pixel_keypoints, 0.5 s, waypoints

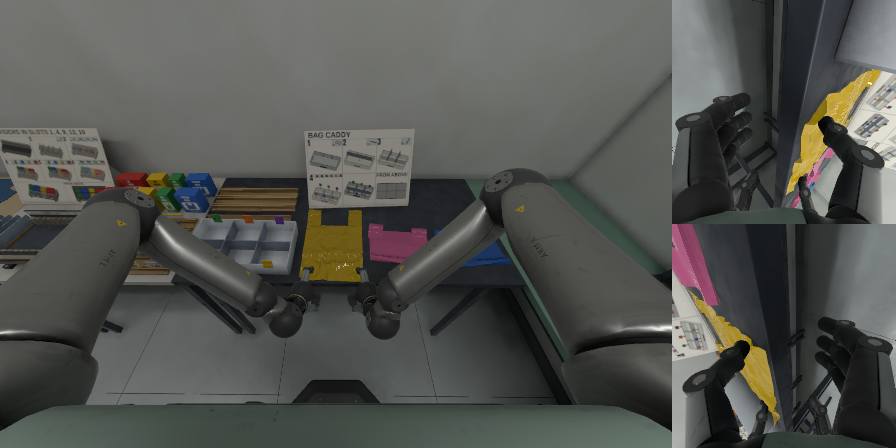R 77 203 743, -13 -8 99, 0 100 8, 78, tips 0 -50 145, 23 46 147, 0 46 147, -23 46 147. L -83 201 743, 14 -7 99, 1 -100 -7, 78, tips 0 50 145, 23 -46 147, 0 -46 147, -23 -46 146. Base. Head 0 49. Camera 1431, 0 -66 -75

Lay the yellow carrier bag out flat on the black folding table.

R532628471522584477522621474t500511500i500500500m500501500r500500500 L462628469473584475473621473t500490500i500500500m500499499r500500500 B500500500
